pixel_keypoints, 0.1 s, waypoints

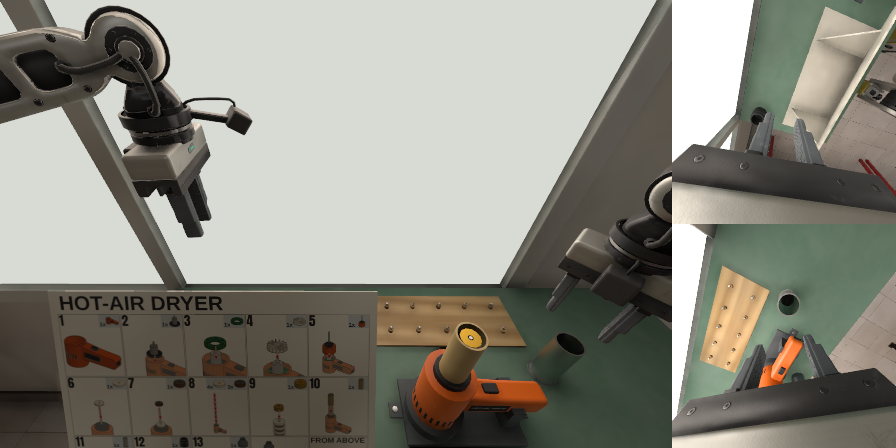R 353 134 390, -1 80 60, 64 47 -61, 54. L -198 -5 387, 0 80 61, 8 60 -79, 28. Base. Head 9 37. Camera 1362, 0 -80 -61

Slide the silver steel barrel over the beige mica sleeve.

R800570580720625564777676570 L330371498356510499367480499 B500500500
